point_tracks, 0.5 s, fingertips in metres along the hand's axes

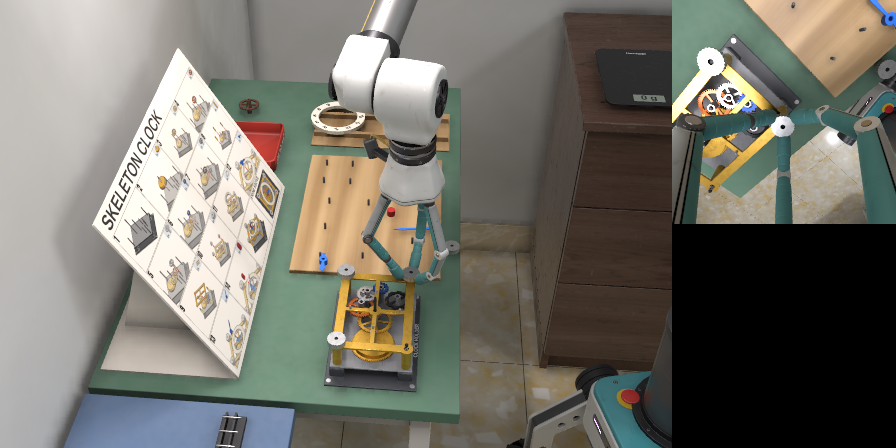R 105 66 1272, 4 77 64, 99 -13 9, 18, tips 0 -15 198, 12 7 199, -15 8 198. Base. Camera 946, -2 -76 -65
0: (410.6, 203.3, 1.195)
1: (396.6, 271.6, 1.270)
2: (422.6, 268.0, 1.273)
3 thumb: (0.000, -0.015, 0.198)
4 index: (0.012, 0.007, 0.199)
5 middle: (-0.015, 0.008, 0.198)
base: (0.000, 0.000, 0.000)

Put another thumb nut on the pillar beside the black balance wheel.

0: (414.4, 203.8, 1.196)
1: (407.2, 266.0, 1.279)
2: (415.3, 275.7, 1.263)
3 thumb: (-0.001, 0.000, 0.193)
4 index: (-0.010, -0.003, 0.190)
5 middle: (0.011, -0.008, 0.186)
